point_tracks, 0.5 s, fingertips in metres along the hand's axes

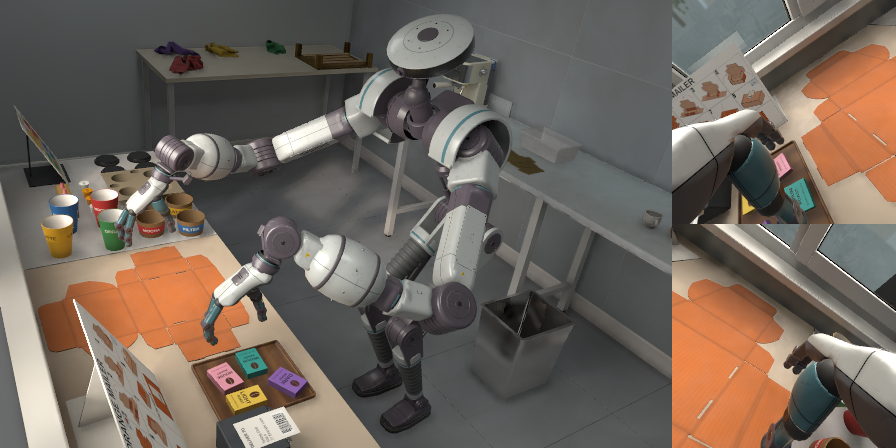R -548 28 1773, 0 84 54, -86 28 -43, 109, tips 22 -7 153, 30 123 154, 6 123 154. L -234 237 1426, -2 84 54, 85 -27 45, 110, tips 22 7 153, 30 -124 154, 6 -123 154. Base. Camera 1784, 11 -87 -48
0: (141.5, 197.2, 1.709)
1: (170.1, 226.3, 1.802)
2: (126.4, 238.9, 1.745)
3 thumb: (0.022, -0.007, 0.153)
4 index: (0.030, 0.123, 0.154)
5 middle: (0.006, 0.123, 0.154)
10: (232.4, 283.3, 1.361)
11: (260.9, 314.3, 1.455)
12: (210.0, 333.0, 1.397)
13 thumb: (0.022, 0.007, 0.153)
14 index: (0.030, -0.124, 0.154)
15 middle: (0.006, -0.123, 0.154)
base: (0.000, 0.000, 0.000)

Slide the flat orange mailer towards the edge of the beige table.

0: (140.8, 204.7, 1.718)
1: (169.2, 233.3, 1.811)
2: (125.7, 246.0, 1.755)
4 index: (0.030, 0.123, 0.155)
10: (193.9, 289.3, 1.411)
11: (224.4, 318.3, 1.505)
12: (174.0, 337.1, 1.448)
14 index: (0.030, -0.123, 0.155)
